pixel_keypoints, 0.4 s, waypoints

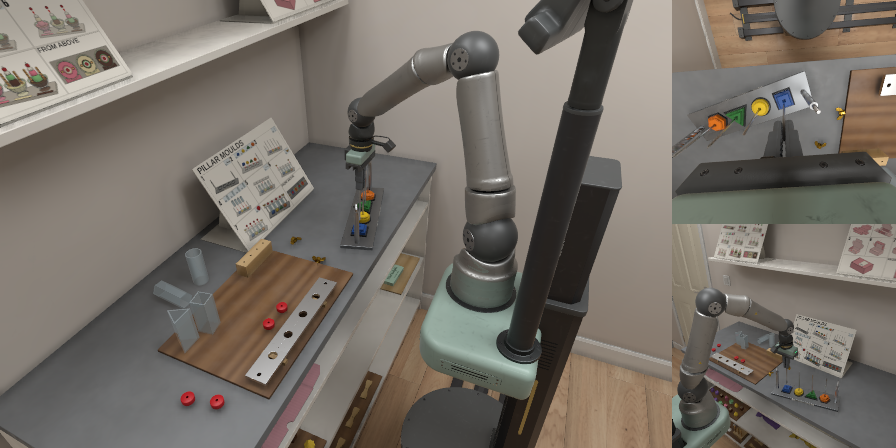R 72 -116 1333, 1 82 57, -43 52 -74, 4. Camera 1671, -5 -82 -57

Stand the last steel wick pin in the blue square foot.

R524402515524453512523457517
